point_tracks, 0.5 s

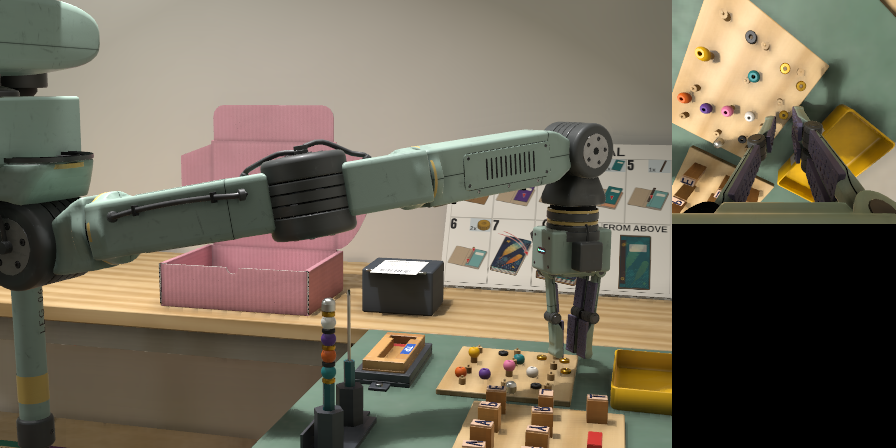R 296 150 1191, 0 99 14, 96 -4 29, 20. Camera 369, 0 -99 -14
0: (570.3, 248.1, 1.173)
1: (552.8, 341.8, 1.185)
2: (580.6, 339.4, 1.197)

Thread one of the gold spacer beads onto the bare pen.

0: (569.0, 252.7, 1.176)
1: (551.7, 346.3, 1.187)
2: (579.5, 343.7, 1.199)
